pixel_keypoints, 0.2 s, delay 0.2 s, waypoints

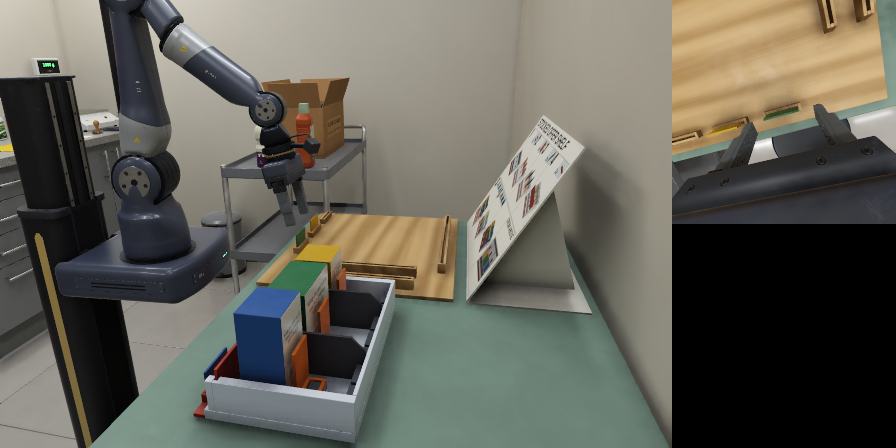R -84 -21 1032, 24 94 25, -25 31 -92, 77. Base. Camera 1254, -3 -95 -32

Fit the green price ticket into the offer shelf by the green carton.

R447407507468477508454498509 B501500500
